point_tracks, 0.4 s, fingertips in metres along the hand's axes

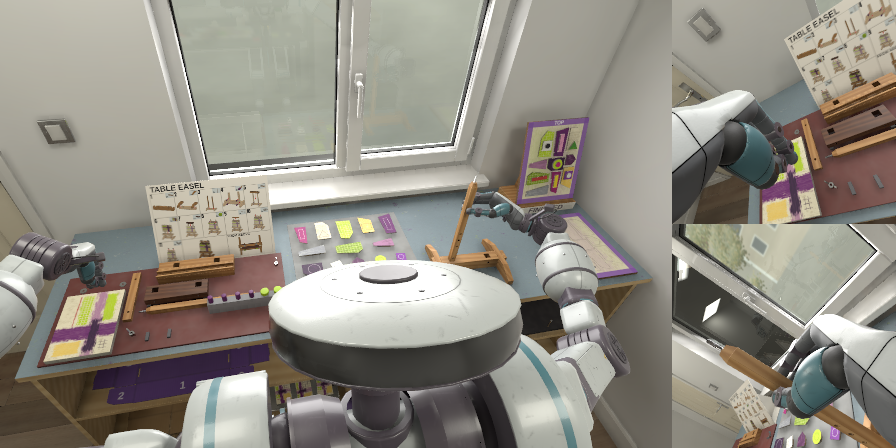R 436 -54 1310, -99 9 -11, -14 -68 72, 14, tips 22 41 153, 29 75 154, 6 75 154. L -633 155 1061, -2 75 67, 36 63 -69, 0, tips 19 -59 147, 33 -58 153, 4 -64 155. Base. Camera 1112, 2 -75 -67
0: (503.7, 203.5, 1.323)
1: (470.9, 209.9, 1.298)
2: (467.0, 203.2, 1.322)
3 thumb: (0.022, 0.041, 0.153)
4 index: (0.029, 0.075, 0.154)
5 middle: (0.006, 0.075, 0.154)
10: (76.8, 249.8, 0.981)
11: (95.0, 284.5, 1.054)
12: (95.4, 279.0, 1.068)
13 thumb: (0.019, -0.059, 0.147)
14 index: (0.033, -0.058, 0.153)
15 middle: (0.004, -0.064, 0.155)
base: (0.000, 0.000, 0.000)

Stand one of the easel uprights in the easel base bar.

0: (503.0, 205.5, 1.328)
1: (469.4, 210.7, 1.309)
2: (467.1, 206.6, 1.323)
3 thumb: (0.023, 0.074, 0.140)
4 index: (0.029, 0.053, 0.145)
5 middle: (0.006, 0.063, 0.149)
10: (77.1, 249.5, 0.982)
11: (95.2, 284.2, 1.055)
12: (95.7, 278.7, 1.068)
13 thumb: (0.019, -0.048, 0.150)
14 index: (0.034, -0.065, 0.156)
15 middle: (0.005, -0.065, 0.155)
